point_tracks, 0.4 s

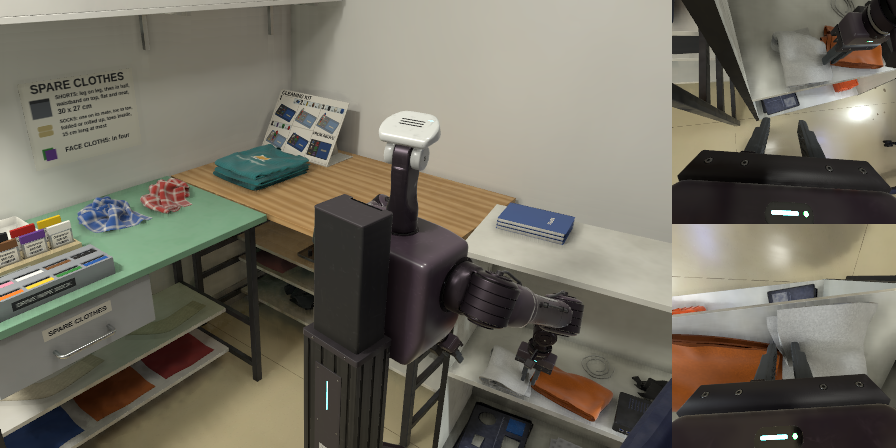R 611 490 1771, -4 82 57, -85 -33 42, 20. L 356 399 1696, 48 63 61, 62 25 -74, 39. Base. Camera 1661, 2 -90 -43
0: (536.9, 351.3, 1.703)
1: (534.1, 380.4, 1.763)
2: (521.5, 374.8, 1.780)
10: (437.8, 334.2, 1.623)
11: (460.0, 358.5, 1.674)
12: (444.8, 350.3, 1.718)
base: (0.000, 0.000, 0.000)

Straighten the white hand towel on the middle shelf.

0: (538.8, 348.7, 1.691)
1: (536.7, 377.6, 1.752)
2: (523.9, 372.1, 1.769)
